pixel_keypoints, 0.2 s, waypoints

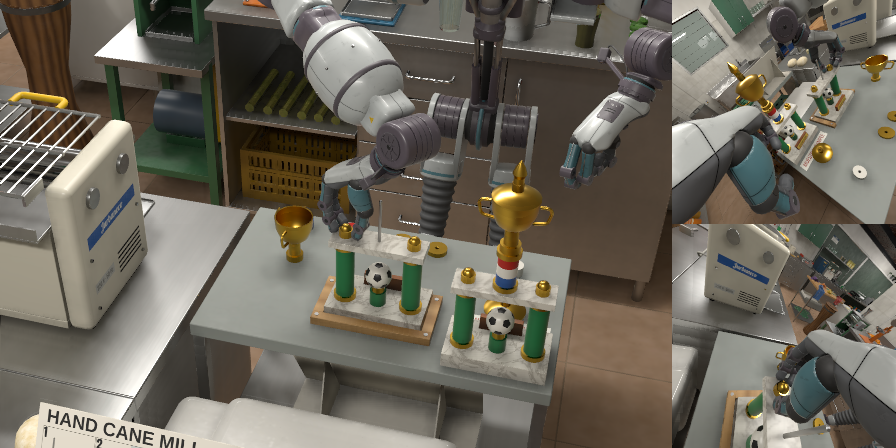R 21 3 1837, -1 81 58, -72 -41 56, 26, tips 21 34 153, 34 81 155, 9 81 154. L 457 -78 1805, 0 81 59, 72 -41 56, 29, tips 24 -24 133, 24 -92 135, 9 -54 93. Base. Camera 1273, 0 -81 -58

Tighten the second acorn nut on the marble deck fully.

R511418500524504504497496497t499500500i500500499m500500500 L760349500758426501741443499t500501500i500500501m500500500 B500500500
